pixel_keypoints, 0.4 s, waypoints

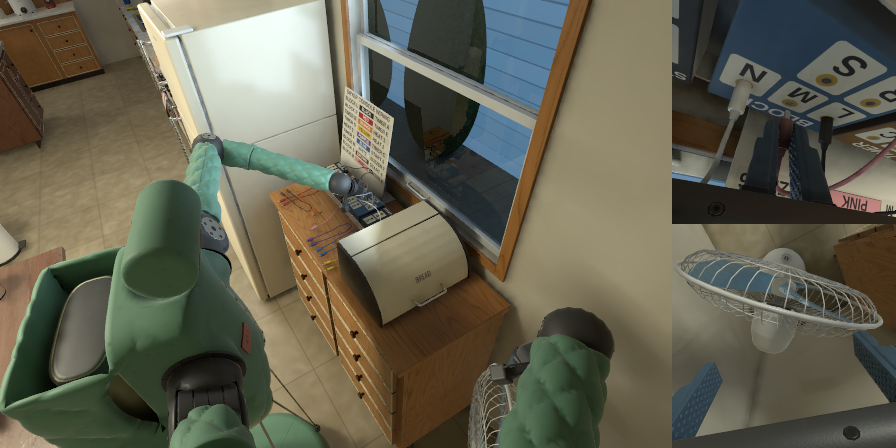R 336 307 674, 9 73 68, -29 -63 72, 110. L 125 -123 1663, 54 13 83, -75 -39 54, 11. Base. Camera 1142, -9 -73 -68

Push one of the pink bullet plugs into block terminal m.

L514450503527456501531457505 B500500500
